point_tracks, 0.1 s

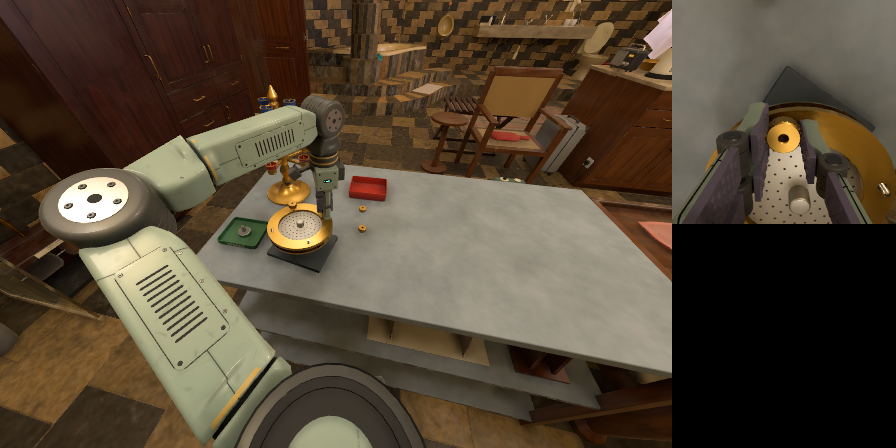R -28 -39 620, 0 72 69, 20 68 -71, 22. Base. Head -3 44. Camera 524, 0 -72 -69
0: (323.4, 170.7, 0.537)
1: (323.6, 204.3, 0.635)
2: (326.3, 214.0, 0.605)
base: (0.000, 0.000, 0.000)
head: (-0.055, 0.766)

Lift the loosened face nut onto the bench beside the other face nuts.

0: (323.3, 169.6, 0.535)
1: (323.2, 206.2, 0.624)
2: (326.6, 210.3, 0.611)
head: (-0.056, 0.765)
